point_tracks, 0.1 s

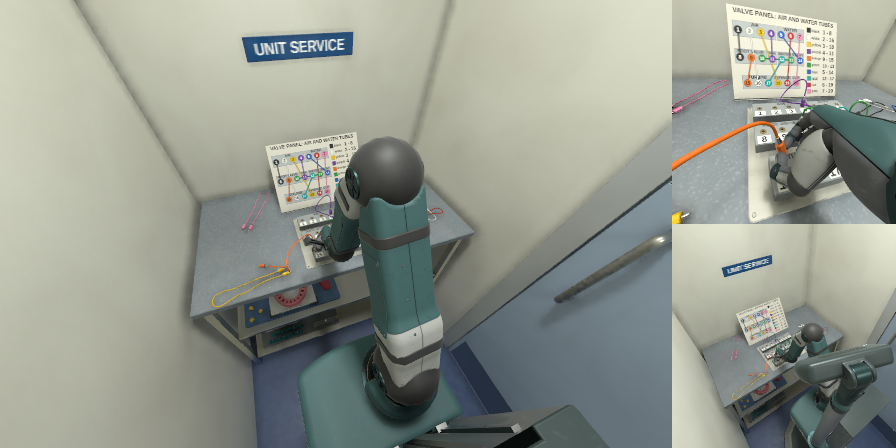R -78 75 842, -54 46 71, 27 -70 66, 2, tips 18 35 106, 18 58 108, 6 45 62. Base. Head -19 47. Camera 740, 0 -68 -73
0: (331.1, 229.0, 0.757)
1: (313.4, 245.3, 0.835)
2: (315.3, 240.9, 0.849)
3: (0.018, 0.035, 0.106)
4: (0.018, 0.058, 0.108)
5: (0.006, 0.045, 0.062)
base: (0.000, 0.000, 0.000)
head: (-0.327, 0.820)

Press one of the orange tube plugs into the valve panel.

0: (331.1, 233.2, 0.776)
1: (313.9, 248.5, 0.855)
2: (315.6, 244.5, 0.868)
3: (0.019, 0.039, 0.104)
4: (0.019, 0.054, 0.106)
5: (0.006, 0.045, 0.063)
base: (0.000, 0.000, 0.001)
